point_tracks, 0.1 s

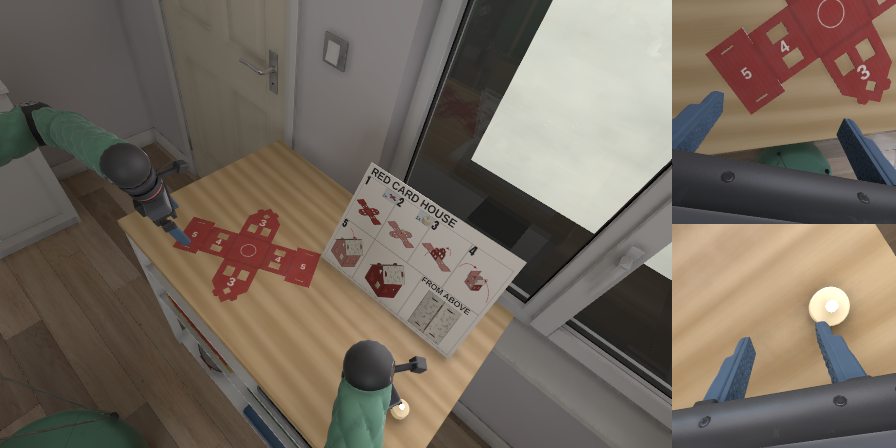R 101 352 807, 22 53 82, 39 72 -57, 59. L -382 -4 907, 14 53 84, 46 71 -53, 110. Camera 864, 12 -64 -76
0: (374.6, 375.7, 0.708)
1: (373.5, 368.9, 0.829)
2: (390.5, 404.5, 0.785)
10: (149.7, 191.5, 0.807)
11: (184.1, 241.0, 0.872)
12: (171.2, 203.0, 0.941)

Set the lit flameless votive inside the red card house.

0: (377.2, 379.2, 0.683)
1: (375.7, 371.3, 0.804)
2: (393.1, 408.5, 0.760)
10: (148.4, 191.3, 0.805)
11: (183.1, 240.8, 0.871)
12: (170.2, 202.8, 0.940)
